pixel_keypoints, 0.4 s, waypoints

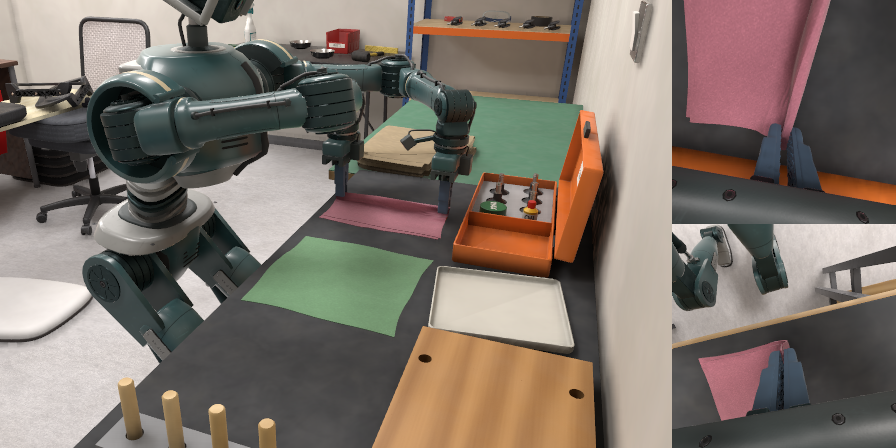R 12 -75 1271, -1 91 42, 37 -39 85, 3. L 224 -37 1198, -1 91 42, 36 -39 85, 9. Base. Camera 494, 1 -91 -42

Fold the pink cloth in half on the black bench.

R506376510502459503509448518 L612395509609471516604483502 B500500500
